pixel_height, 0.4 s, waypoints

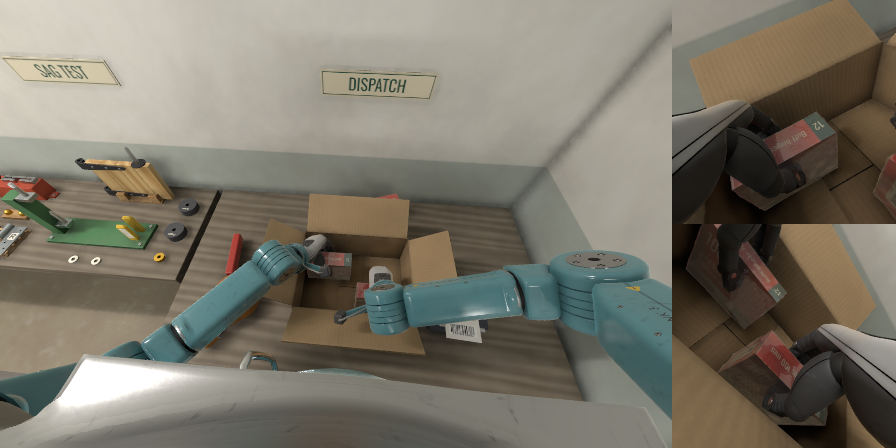R 107 629 228, 14 99 -7, 9 5 99, 33, tips 15 23 124, 22 71 125, 4 71 125. L -17 631 318, 39 92 -8, -11 -4 -99, 33, tips 15 -22 124, 21 -71 126, 4 -71 125. Base. Head 5 54. Camera 690, 0 81 58, 100 0 0

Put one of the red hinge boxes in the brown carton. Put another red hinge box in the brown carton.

R378296061500500500503t500498500i500502500m500501500 L329263060500500500503t500502500i500499500m500499500 B500500500
